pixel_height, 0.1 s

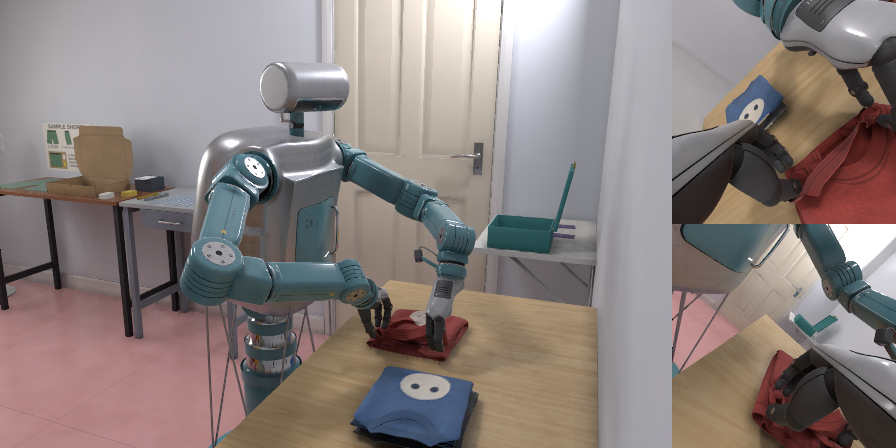R 89 537 1214, 13 96 23, 49 -27 83, 22, tips 15 28 124, 21 65 125, 4 65 125. L 217 537 1147, 7 98 17, 38 -18 91, 21, tips 15 -29 124, 21 -65 126, 4 -65 125. Base. Camera 580, 0 24 97, 100 0 0

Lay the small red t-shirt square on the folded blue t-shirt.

R374328043499500501503t500498500i500502500m500502500 L436340043500500500503t500502500i500499500m500498500
